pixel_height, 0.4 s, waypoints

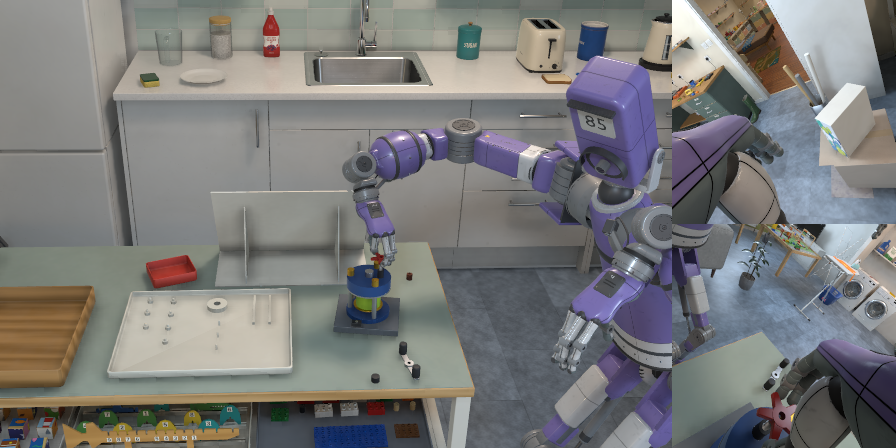R 125 983 1699, 0 100 1, 41 1 -91, 42, tips 15 19 124, 23 75 125, 7 77 125, -10 42 56. L 413 772 1051, 0 100 0, 83 0 56, 96, tips 15 12 123, 21 -106 124, 4 -106 125, -13 -107 122. Base. Camera 1169, 1 47 88, 100 -2 0

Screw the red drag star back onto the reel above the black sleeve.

R380256181500500500485t501511498i500495499m499494499r500500500 L584345397 B500500500
